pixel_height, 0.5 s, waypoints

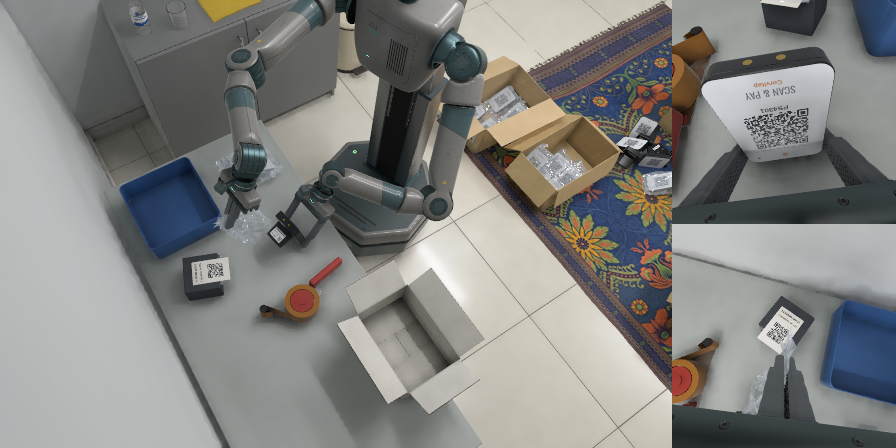R -258 1361 681, -32 91 -25, -63 0 78, 2. L -79 1593 763, -47 78 -41, -66 0 75, 96. Base. Camera 1624, 3 89 45, 100 -4 0

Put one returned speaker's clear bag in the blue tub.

R174191225492512511498 L313227166534512454484 B500500500
